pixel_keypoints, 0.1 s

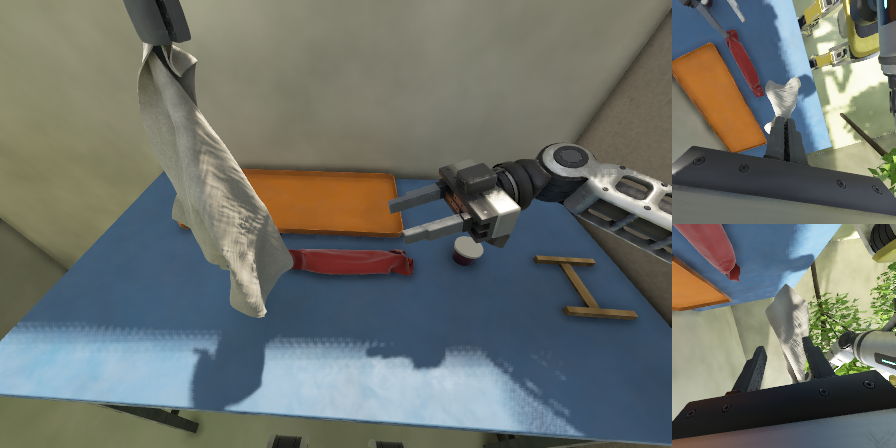R 95 -6 352, -95 29 7, 16 70 -70, 50. L -110 -127 157, 0 70 71, -61 57 -56, 3. Base. Camera 460, 0 -70 -71

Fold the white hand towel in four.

R651448505559465502576515502 L122029489297200493344194497 B500500500
